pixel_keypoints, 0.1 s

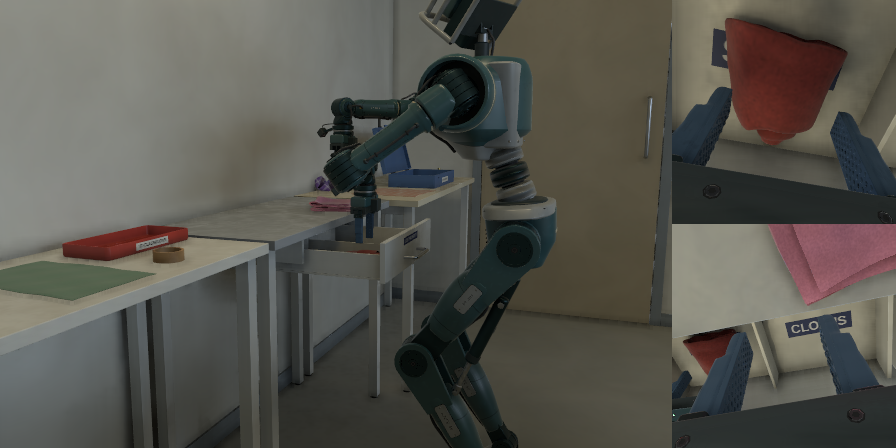R 23 -165 1995, 0 99 10, 39 -9 92, 50. L 83 37 1795, 0 99 17, 39 -15 91, 75. Base. Camera 1048, 0 -99 -15

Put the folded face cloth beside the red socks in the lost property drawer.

R505370511502425510509425511 L525437488532496488519503487 B500500500
